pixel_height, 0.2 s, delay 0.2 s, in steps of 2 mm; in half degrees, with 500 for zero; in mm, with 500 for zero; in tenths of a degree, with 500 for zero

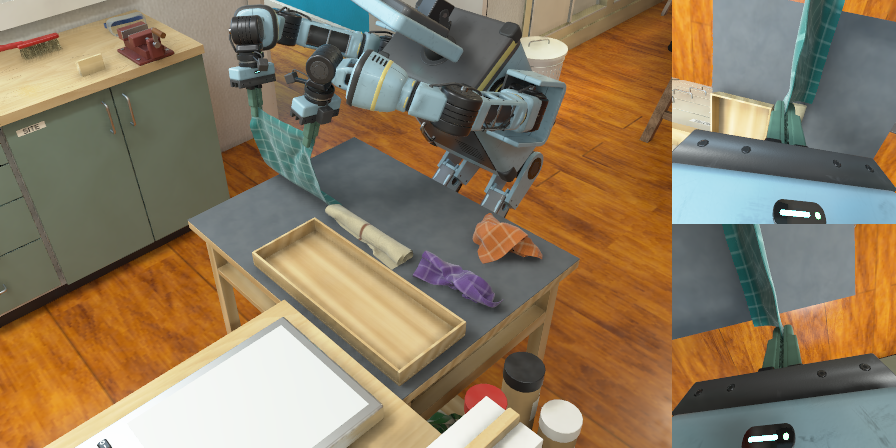R -256 824 1543, 1 97 -26, -75 -16 -64, 2. L -114 823 1379, -25 97 5, 76 17 63, 2. Base. Camera 1890, -4 62 79, 100 6 0

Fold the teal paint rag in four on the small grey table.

R247120525498501506502 L299150526496499504503
